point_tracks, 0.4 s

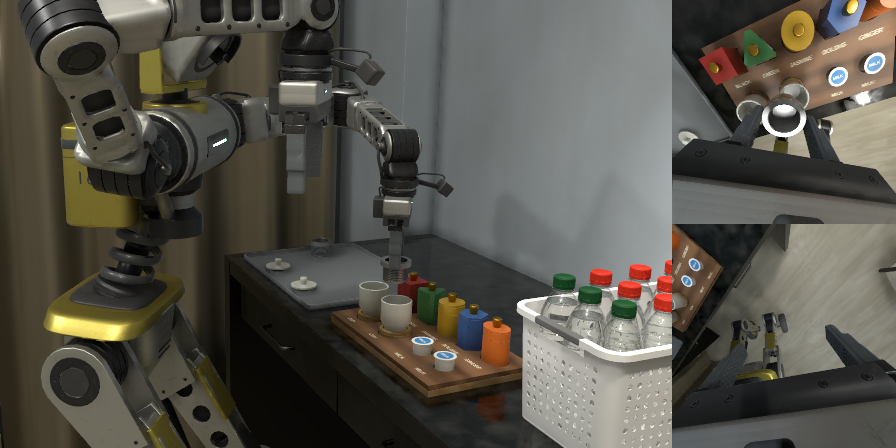R -39 -62 1025, -2 97 24, -15 23 -96, 110. L 111 62 1492, -2 97 24, -14 24 -96, 57. Base. Camera 576, 2 -97 -24
0: (305.6, 78.9, 0.996)
1: (313.2, 165.9, 1.087)
2: (294.6, 183.9, 0.962)
10: (397.8, 193.3, 1.463)
11: (393.5, 262.5, 1.455)
12: (396.5, 250.9, 1.529)
base: (0.000, 0.000, 0.000)

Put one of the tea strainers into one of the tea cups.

0: (305.5, 78.4, 0.996)
1: (313.2, 165.5, 1.087)
2: (294.5, 183.4, 0.962)
10: (399.6, 205.6, 1.451)
11: (395.7, 275.0, 1.446)
12: (398.4, 263.6, 1.515)
